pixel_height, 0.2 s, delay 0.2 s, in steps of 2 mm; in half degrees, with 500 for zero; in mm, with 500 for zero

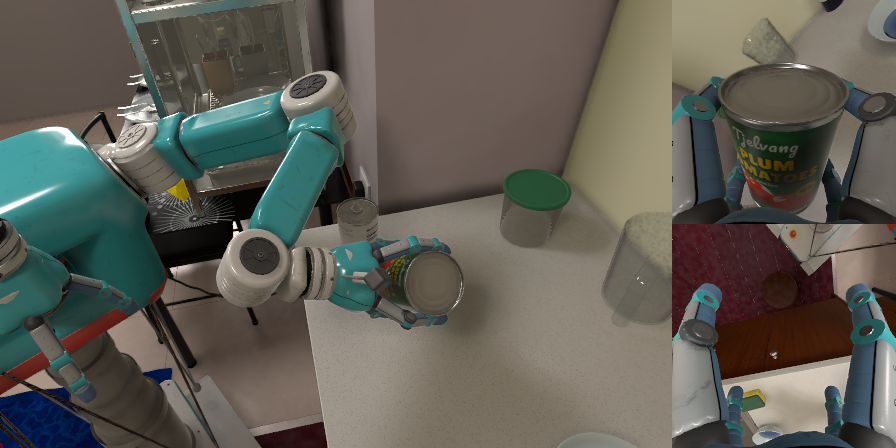R -322 385 262, 0 100 0, 75 0 66, 126, tips 0 -73 123, 72 0 123, 0 72 123, -72 0 123. L 72 432 361, 89 41 20, 21 1 -98, 98, tips 0 55 123, 53 0 123, 0 -56 124, -56 0 123. Camera 1533, -5 67 74, 100 8 0

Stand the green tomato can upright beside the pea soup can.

R063343574500500500500 L403279546484475481485t500462494i445499481m503557482r556499483
